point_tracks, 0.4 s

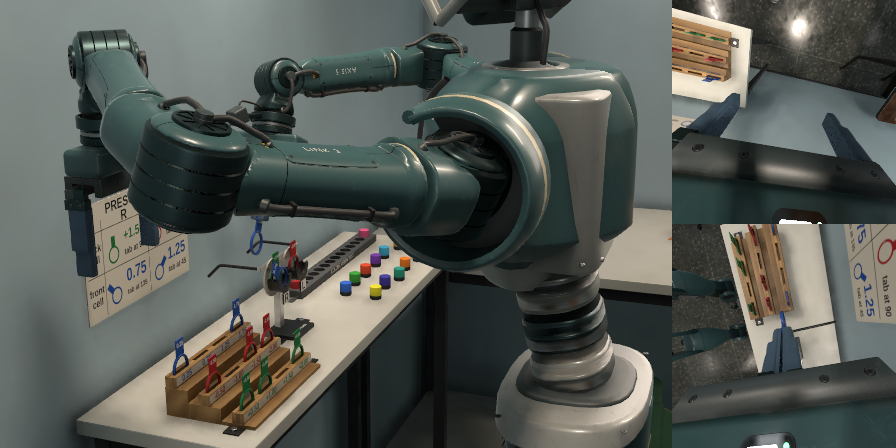R -115 -17 1531, -13 99 -7, -92 -9 37, 1. L -239 28 1108, 2 96 27, -38 26 -89, 110. Base. Camera 614, -2 -96 -27
0: (270.0, 134.6, 1.540)
1: (265.7, 212.3, 1.527)
2: (253.5, 211.0, 1.535)
10: (110.1, 141.7, 1.075)
11: (83.3, 265.6, 1.050)
12: (150.9, 232.8, 1.165)
base: (0.000, 0.000, 0.000)

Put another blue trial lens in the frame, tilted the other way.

0: (307.3, 135.7, 1.650)
1: (295.6, 202.6, 1.608)
2: (284.3, 201.5, 1.615)
10: (110.3, 141.6, 1.076)
11: (83.4, 265.5, 1.050)
12: (151.0, 232.9, 1.165)
